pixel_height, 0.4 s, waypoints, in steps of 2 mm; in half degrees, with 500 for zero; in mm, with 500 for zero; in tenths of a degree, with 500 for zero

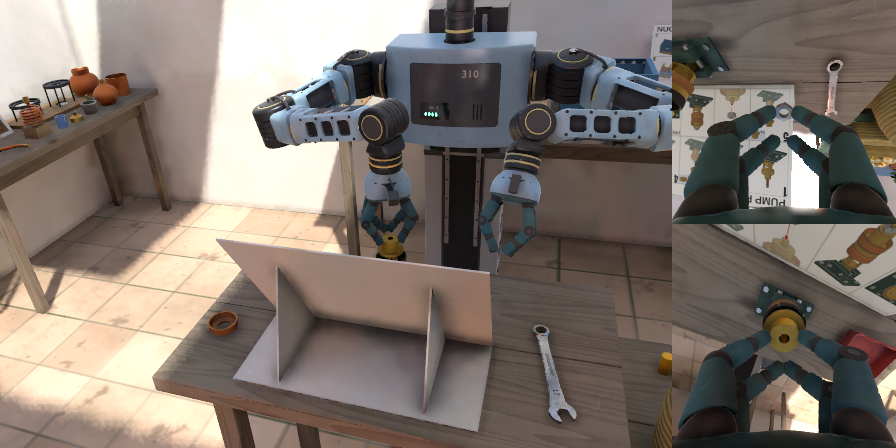R 53 547 910, 0 100 0, -100 0 -8, 25, tips 19 -20 131, 19 21 131, -19 6 126, -19 -6 126. L 246 546 831, -31 82 -48, 89 8 -44, 14, tips 19 15 131, 19 -15 132, -19 -12 130, -19 11 130. Base. Camera 1503, -4 50 87, 100 9 0

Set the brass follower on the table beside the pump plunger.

R382212494500513500485t500513496i500479492m500496498r500504498 L501245478500500500486t500498499i499503499m500499500r500501500 B500500500
